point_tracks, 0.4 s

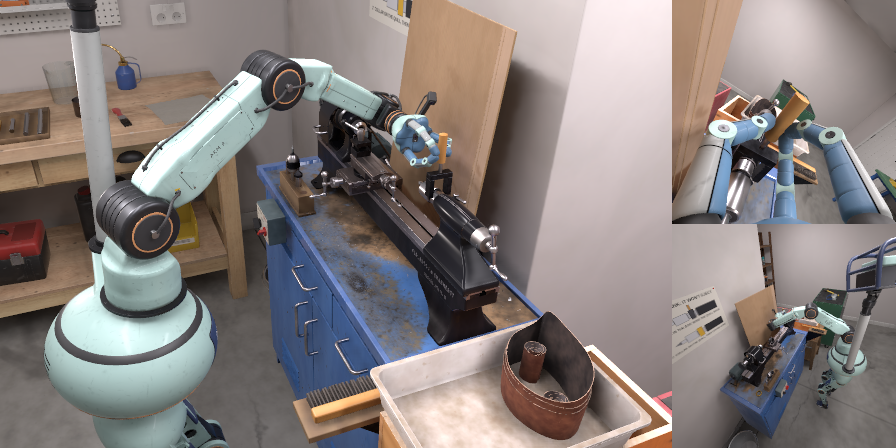R 213 -149 1290, 42 48 -77, -90 15 -40, 9, tips 0 -19 146, 3 7 143, -7 7 142. Base. Camera 1755, 0 -85 -52
0: (407.6, 130.7, 1.382)
1: (442.7, 151.2, 1.296)
2: (431.2, 152.7, 1.284)
3: (0.000, -0.019, 0.146)
4: (0.003, 0.007, 0.143)
5: (-0.007, 0.007, 0.142)
base: (0.000, 0.000, 0.000)

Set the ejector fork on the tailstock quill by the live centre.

0: (407.1, 132.8, 1.384)
1: (445.3, 153.0, 1.301)
2: (427.3, 155.3, 1.283)
3: (0.000, 0.012, 0.125)
4: (-0.024, -0.014, 0.113)
5: (0.019, -0.012, 0.117)
